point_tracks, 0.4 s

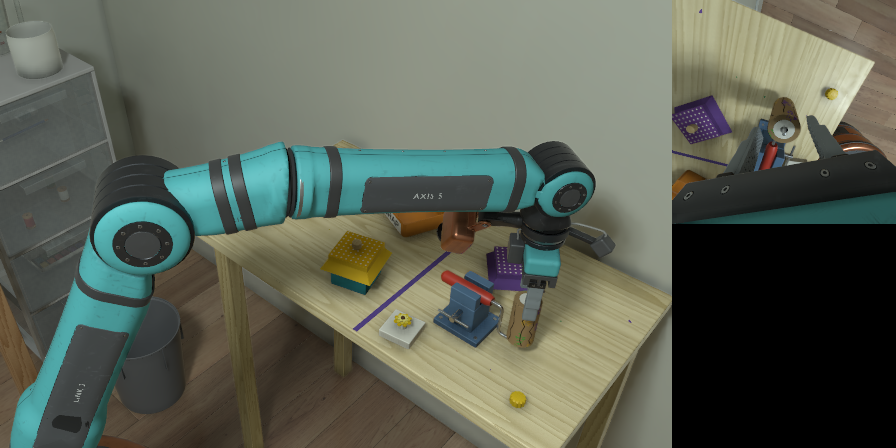R 303 114 1095, 1 79 62, -18 61 -77, 62. Camera 902, -1 -78 -62
0: (541.3, 236.7, 1.021)
1: (526.9, 278.3, 1.127)
2: (528.9, 314.4, 1.063)

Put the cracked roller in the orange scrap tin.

0: (538.7, 248.7, 1.035)
1: (524.7, 288.5, 1.141)
2: (526.6, 324.8, 1.078)
